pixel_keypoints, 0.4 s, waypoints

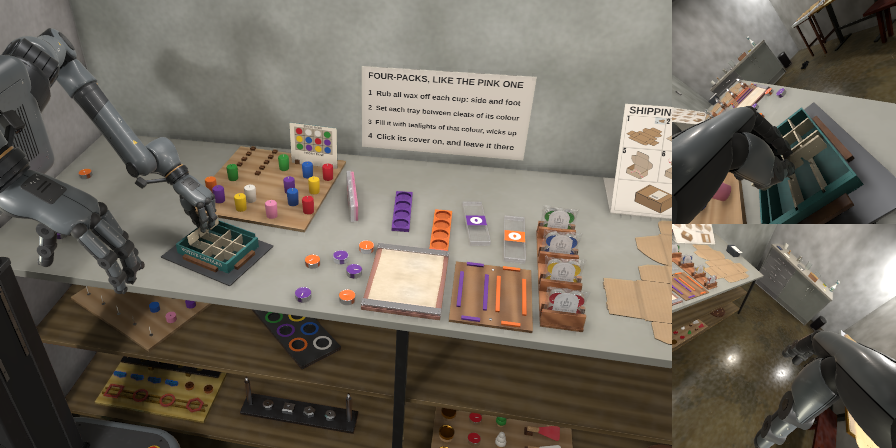R -311 48 815, 3 81 58, 98 9 -17, 96, tips 17 -13 122, 29 106 123, 6 107 125, -18 107 121. L -357 5 1741, 15 85 51, -83 -17 53, 0, tips 17 -40 123, 24 -54 124, 6 -54 124, -14 -43 57. Base. Camera 1883, -3 -81 -58

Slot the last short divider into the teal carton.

R227434500 L356448500364504501369507501t503483493i499510495m500507496r500500500 B500500500
